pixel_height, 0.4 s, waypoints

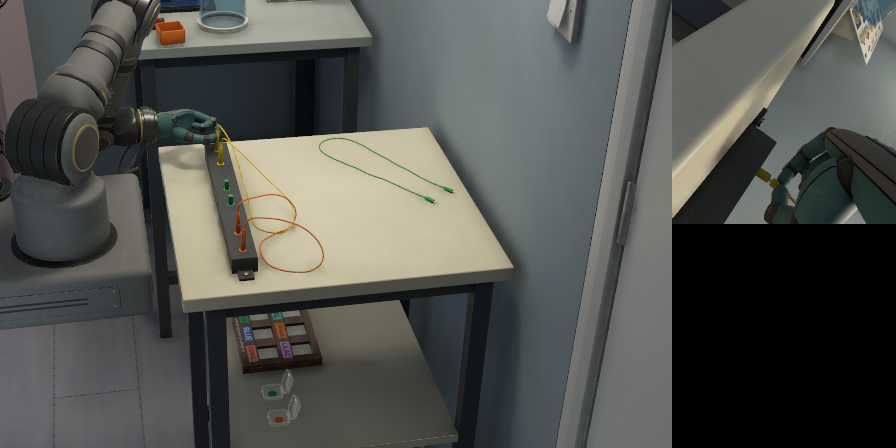R -181 910 1763, 94 15 -30, 32 -9 94, 0, tips 14 32 90, 16 45 92, 6 37 53. Base. Camera 965, 1 52 85, 100 -3 0

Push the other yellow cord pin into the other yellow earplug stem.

R219139046499499501501t504522485i505479481m500500500 B500500500
